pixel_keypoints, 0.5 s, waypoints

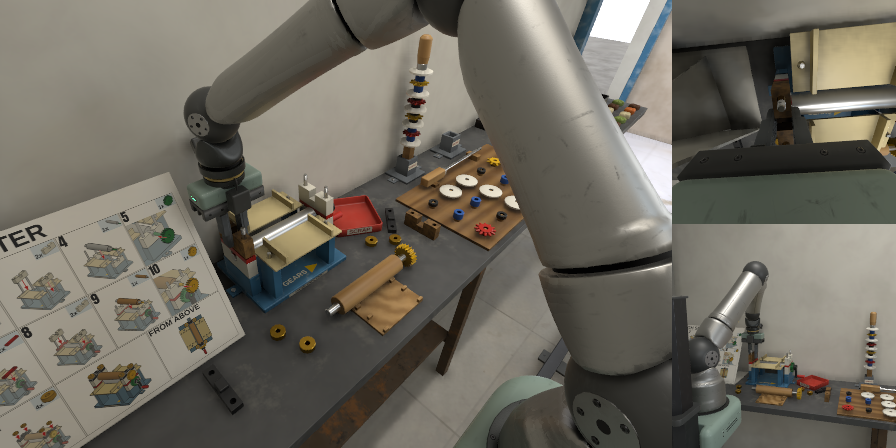R -179 21 675, -2 78 62, 72 -42 55, 19. Base. Camera 569, 2 -78 -62

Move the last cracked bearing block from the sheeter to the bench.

R384369428391472443401465429 B500500500
